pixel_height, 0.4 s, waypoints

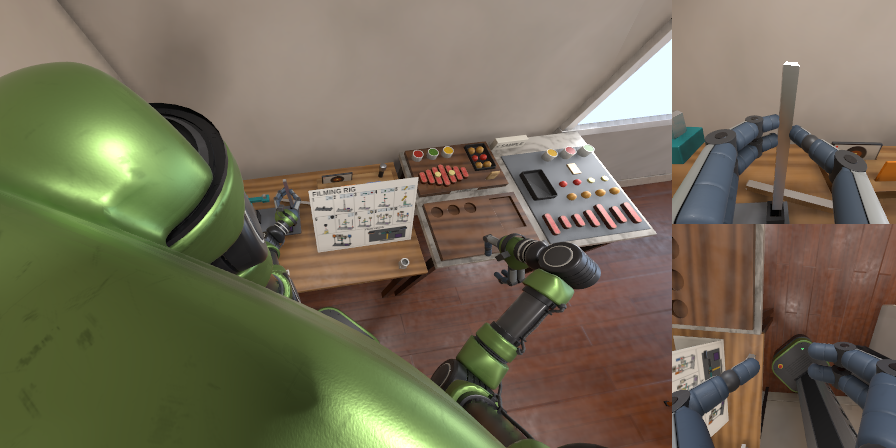R 465 709 209, 8 100 1, 32 -2 -95, 46, tips 0 -32 129, 12 31 131, -12 31 131. L -199 849 552, -5 0 100, 100 0 5, 8, tips 0 13 145, 12 -12 146, -12 -12 146. Base. Camera 1029, 0 90 43, 100 0 0

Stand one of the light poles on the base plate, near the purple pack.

R492263320500500500499t500499500i500500500m500499500 L287193168500500500492t500479491i500521489m500520490 B500500500
